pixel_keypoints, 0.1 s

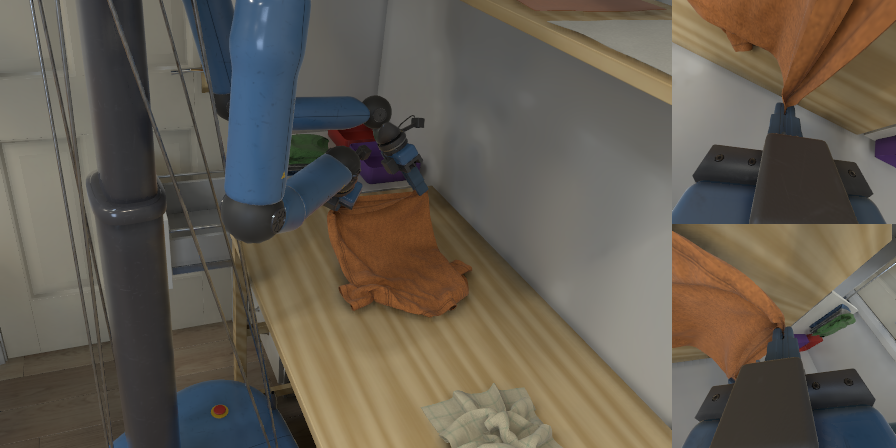R -1 -49 1490, -5 30 95, -89 -45 9, 3. L 204 -87 1577, 51 75 41, -39 -22 89, 3. Base. Camera 1665, 7 -85 -52

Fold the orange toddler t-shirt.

R497447520499476519487467518 L552395514574450515578452520 B500500500
